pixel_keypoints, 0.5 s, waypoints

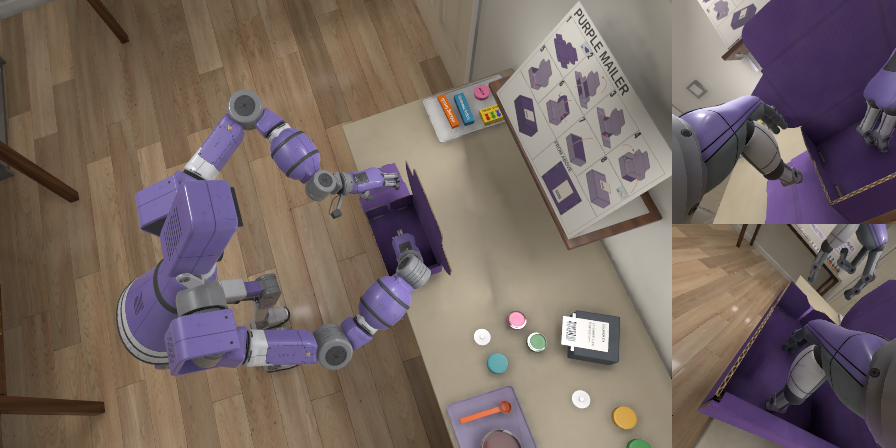R 208 93 1635, 25 29 92, -27 -89 36, 81, tips 14 -1 124, 23 95 125, 6 96 125, -10 41 65. L 139 -97 1607, 46 20 86, -83 43 35, 71, tips 15 -3 124, 23 -89 125, 6 -89 125, -10 -40 66. Base. Camera 1599, -15 -34 -93

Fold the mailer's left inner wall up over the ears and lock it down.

R562532505574572504563522506t501499500i501501500m500500500r500500500 L508428524521450521541428517t500500500i500500500m500500500r500500501 B500500500
